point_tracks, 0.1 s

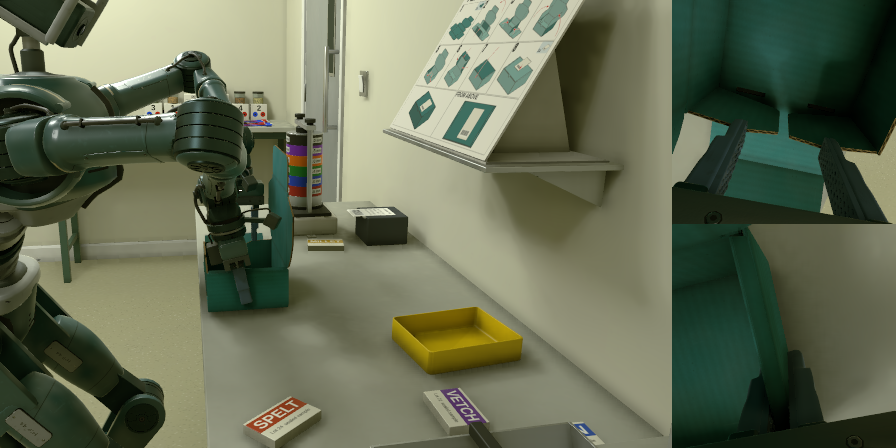R -170 134 1173, 19 94 28, 23 24 -94, 8. L -216 26 1381, -2 97 25, -97 4 -23, 59. Base. Camera 464, 2 -97 -26
0: (228.6, 234.6, 1.139)
1: (243.3, 291.8, 1.187)
2: (244.8, 297.0, 1.160)
10: (236.1, 181.2, 1.351)
11: (219.0, 235.5, 1.372)
12: (254.9, 234.0, 1.391)
base: (0.000, 0.000, 0.000)

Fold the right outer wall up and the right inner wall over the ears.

0: (228.9, 236.4, 1.138)
1: (243.2, 293.4, 1.187)
2: (244.7, 298.8, 1.160)
10: (236.4, 183.4, 1.353)
11: (218.7, 237.5, 1.374)
12: (254.9, 236.2, 1.393)
